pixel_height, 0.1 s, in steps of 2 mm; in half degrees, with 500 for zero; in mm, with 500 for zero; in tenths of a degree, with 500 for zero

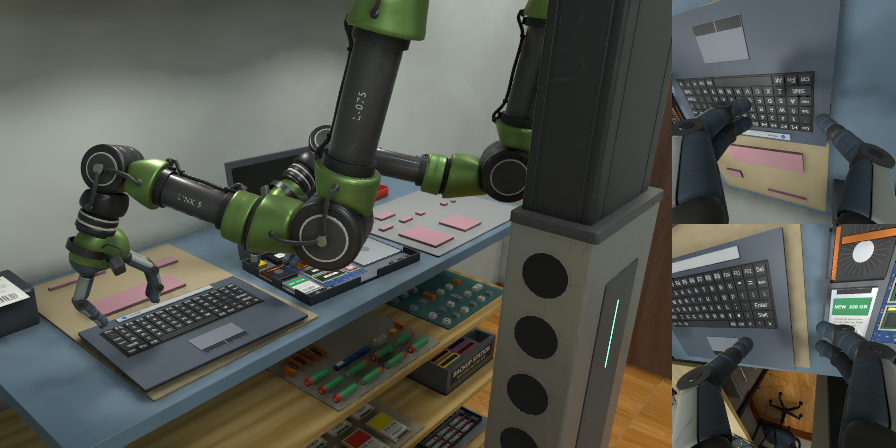R -110 499 1110, -22 95 -20, 69 30 66, 70, tips 0 -44 146, 12 43 147, -12 43 147. L -334 503 920, 22 96 19, -79 29 -54, 70, tips 0 44 144, 12 -43 145, -12 -43 145. Base. Camera 1441, 1 36 93, 100 -2 0

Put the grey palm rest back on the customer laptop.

R262266467499497499501t500500500i500500500m500500500 L110315467499480496499t500501500i500500500m500501500 B500500500
